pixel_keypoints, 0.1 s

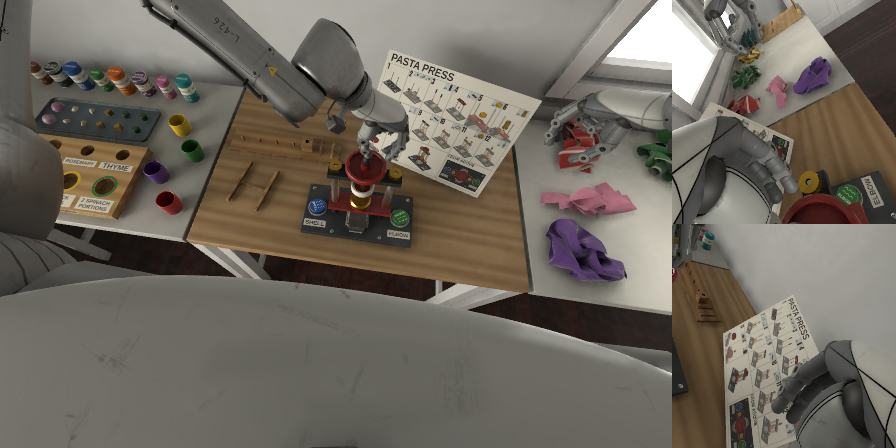R 440 -147 535, -1 39 92, -45 -82 35, 34, tips 14 26 134, 26 76 135, 6 76 135, -11 43 71. L 90 -151 592, -3 41 91, -99 9 -7, 26, tips 15 -30 134, 26 -72 135, 6 -72 135, -11 -43 71. Base. Head 9 66. Camera 1581, 0 -41 -91

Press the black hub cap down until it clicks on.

R786308502736397503717370500t500500500i500501500m500500500r500500500 L549324498528393499552389498t500501501i500500500m500500500r500499500 B500500500
